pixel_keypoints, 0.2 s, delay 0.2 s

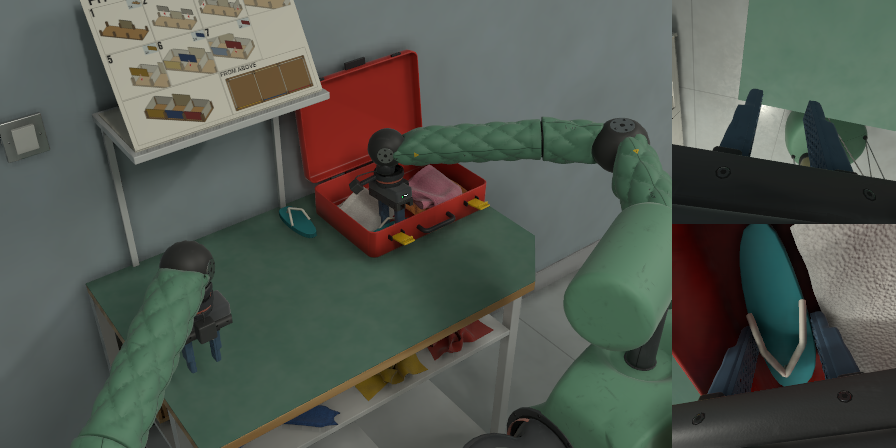R 135 6 1966, 10 86 51, -56 -38 74, 46. L -235 240 1462, 4 81 58, 83 -35 44, 37. Camera 1978, -3 -81 -58

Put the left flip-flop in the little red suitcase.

R552437500565512498545493502 L359624500
